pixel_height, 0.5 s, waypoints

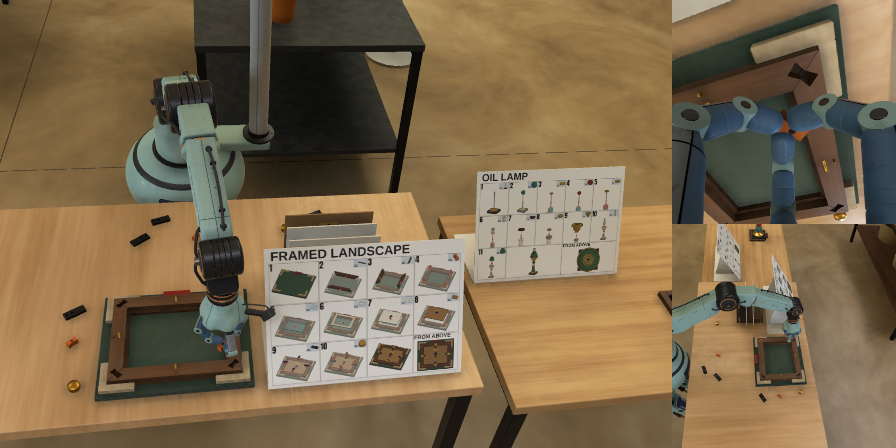R -137 1152 883, 1 100 -2, -61 -1 -79, 7, tips 0 -10 132, 11 5 132, -11 5 132. Base. Camera 1221, 5 67 74, 100 -8 0

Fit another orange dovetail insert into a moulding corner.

R234354054496496505493t500504498i487497491m513497491 B500500500
